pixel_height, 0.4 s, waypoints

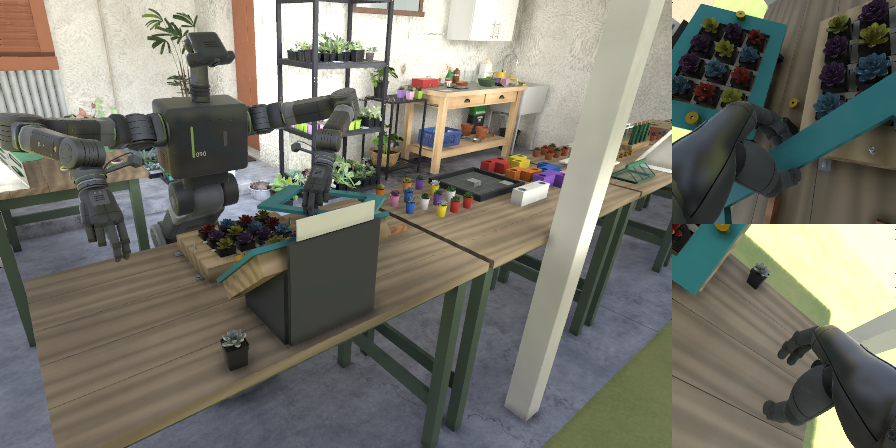R -476 464 856, 0 100 0, 61 -1 -79, 57, tips 15 11 125, 24 82 125, 6 83 126, -10 40 66, -21 39 60. L -55 508 1216, 1 100 1, 28 -1 96, 33, tips 15 -22 125, 24 -69 125, 6 -70 124, -10 -42 56, -22 -42 51. Base. Camera 627, 1 41 91, 100 -3 0

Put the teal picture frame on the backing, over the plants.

R116248162t500500500i500500500m500500500r500500500l500500500 L295215120502464500485t504462485i497519494m499518493r500499499l501501500 B500500500
